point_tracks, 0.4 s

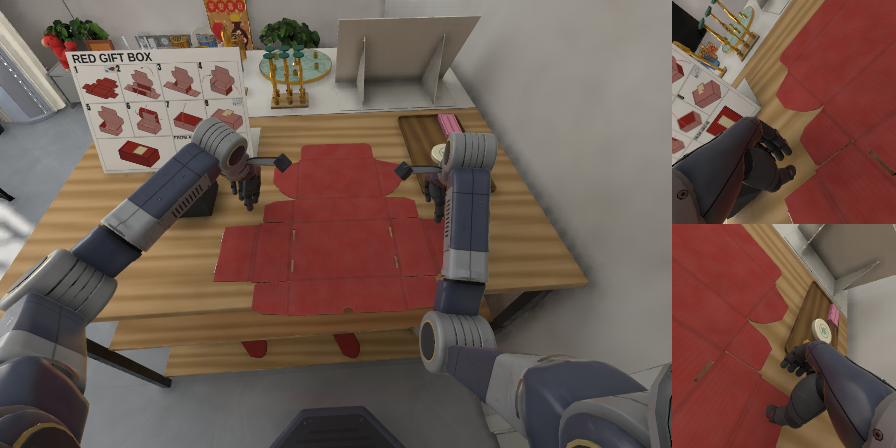R 232 -40 716, 14 72 68, 1 -68 73, 60, tips 15 10 124, 21 84 125, 4 85 125, -12 85 122, -27 87 109. L -203 -53 731, -13 74 66, -1 66 -75, 14, tips 15 -32 124, 21 -62 126, 4 -61 125, -12 -62 122, -27 -64 109. Base. Head -3 52. Camera 594, 0 -61 -79
0: (437.8, 162.2, 0.635)
1: (437.4, 217.3, 0.687)
2: (429.8, 195.4, 0.745)
3: (0.015, 0.010, 0.124)
4: (0.021, 0.084, 0.125)
5: (0.004, 0.085, 0.125)
6: (-0.012, 0.085, 0.122)
7: (-0.027, 0.087, 0.109)
10: (247.4, 156.6, 0.652)
11: (248.9, 205.3, 0.718)
12: (252.0, 196.7, 0.743)
13: (0.015, -0.032, 0.124)
14: (0.021, -0.062, 0.126)
15: (0.004, -0.061, 0.125)
16: (-0.012, -0.062, 0.122)
17: (-0.027, -0.064, 0.109)
base: (0.000, 0.000, 0.000)
head: (-0.048, 0.907)

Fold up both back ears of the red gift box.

0: (428.4, 172.5, 0.657)
1: (430.4, 224.8, 0.709)
2: (423.5, 202.8, 0.767)
3: (0.015, 0.009, 0.124)
4: (0.021, 0.085, 0.125)
5: (0.004, 0.086, 0.125)
10: (252.8, 166.4, 0.674)
11: (252.3, 212.6, 0.739)
12: (255.2, 204.1, 0.765)
14: (0.021, -0.061, 0.125)
